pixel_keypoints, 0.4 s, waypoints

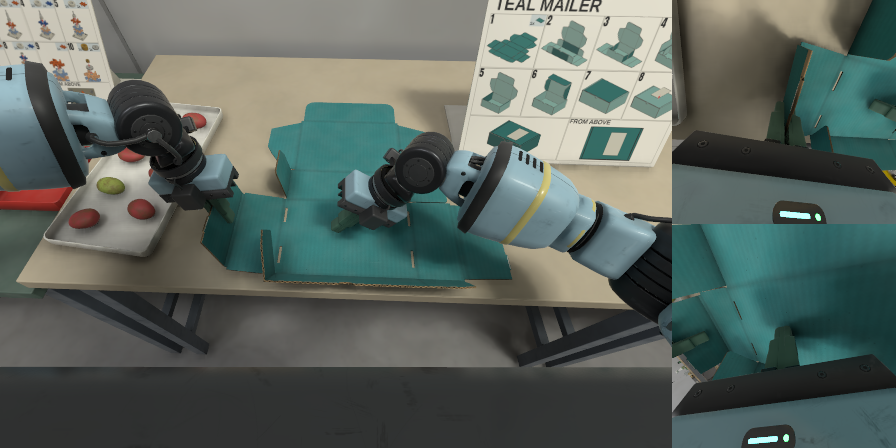R 5 1 594, -58 42 69, 81 32 49, 0. L -194 -15 558, 18 54 82, 98 -7 -17, 2. Base. Camera 1296, 0 -54 -84

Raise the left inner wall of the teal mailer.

R542461519495503515506509519 L374391441400470459389469451 B500500500
